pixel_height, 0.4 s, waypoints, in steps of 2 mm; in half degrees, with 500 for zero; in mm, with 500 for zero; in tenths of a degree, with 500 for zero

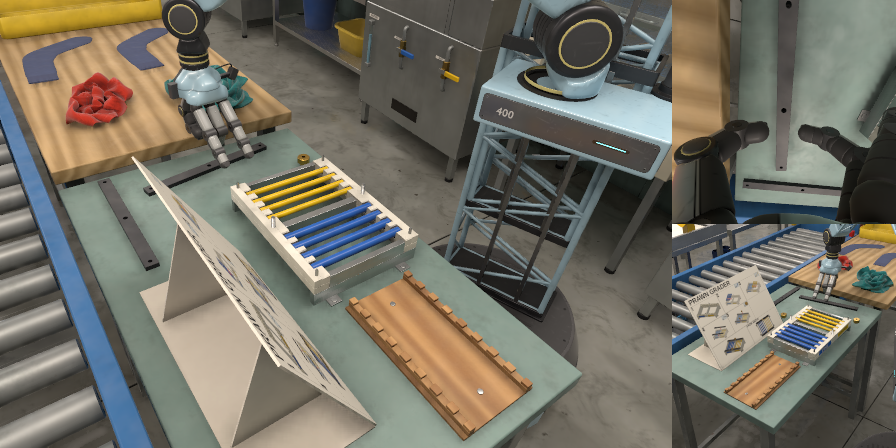R -265 581 988, 2 100 -3, 68 -4 -73, 35, tips 0 -31 158, 30 124 157, 0 28 160, -30 123 159. Base. Camera 1415, 3 63 77, 100 -5 0

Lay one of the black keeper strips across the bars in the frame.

R207151403500500500499t500501500i500500500m500500500r500502498 B500500500
